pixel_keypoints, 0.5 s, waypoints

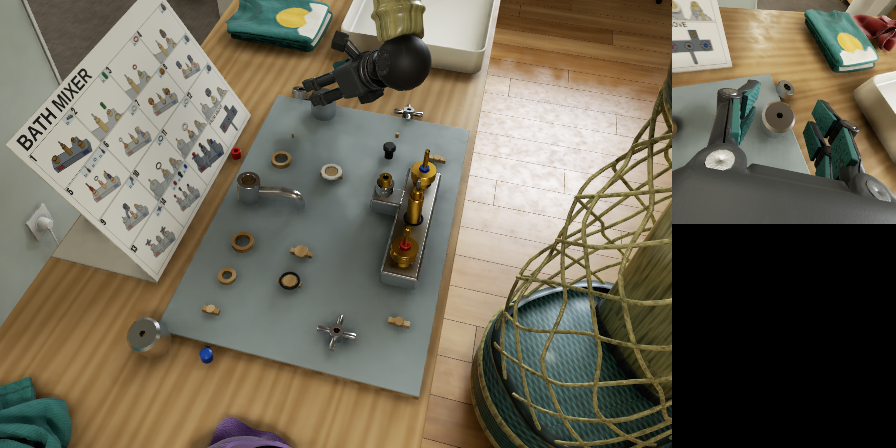R -14 -268 1121, -52 -6 85, 74 -54 41, 66. Camera 797, 0 -63 -78

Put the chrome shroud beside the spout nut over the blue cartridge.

R509218496477301495499261501
